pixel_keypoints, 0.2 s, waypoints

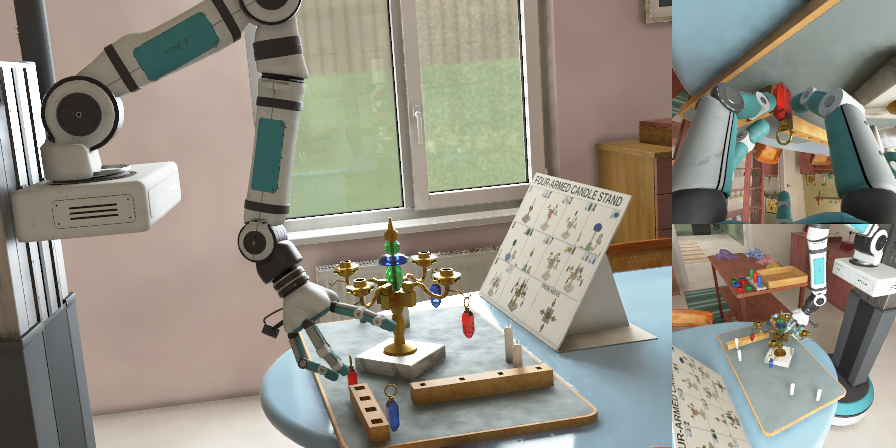R 16 235 1407, 56 82 -9, 83 -56 6, 158, tips 0 -26 146, 23 -7 147, 69 95 129, -69 95 129, -23 -7 146. Base. Camera 543, -9 -98 -17

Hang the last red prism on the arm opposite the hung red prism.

R474629499471762499556675498i500500500m499499501r500499500l500500500 B500499500
